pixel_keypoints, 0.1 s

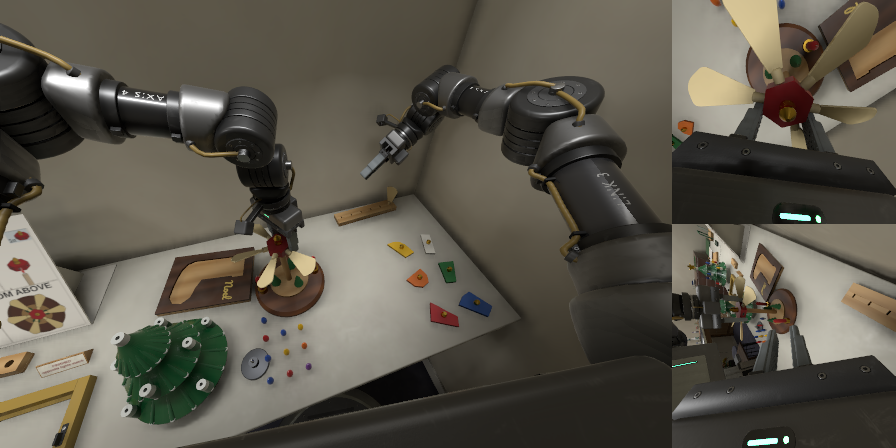R 84 -140 624, -71 67 21, 24 -5 97, 18. L -122 41 537, 0 68 74, -77 -47 43, 51. Base. Camera 608, 0 -68 -74

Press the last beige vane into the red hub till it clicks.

R567370511535421541538421536 L437469502438517493458532511 B500500500
